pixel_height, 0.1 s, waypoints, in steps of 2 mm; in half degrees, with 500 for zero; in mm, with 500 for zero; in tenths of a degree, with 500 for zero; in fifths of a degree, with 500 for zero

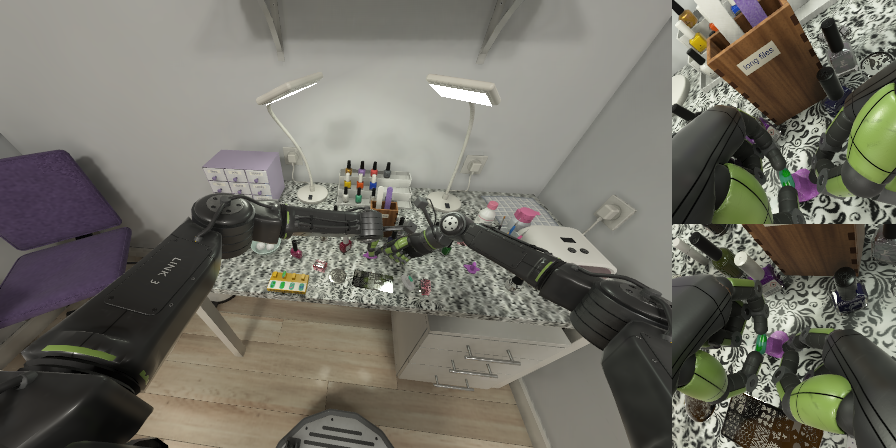R 141 536 419, -77 50 -39, -1 61 79, 0, tips 33 78 95, 28 111 120, 5 40 64, -10 37 59, -22 37 55. L 110 543 476, 9 100 -1, -5 -1 -100, 8, tips 18 -30 106, 18 -62 108, 7 -44 65, -10 -41 58, -22 -41 52. Base. Head 7 42. Camera 1329, 0 68 74, 100 0 0

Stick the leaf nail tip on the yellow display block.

R383256406499500500500t500500500i498503499m500500500r500500500l500500500 L367244402500500500492t500498499i500504498m500500500r500500500l500500500 B500500500 E495497
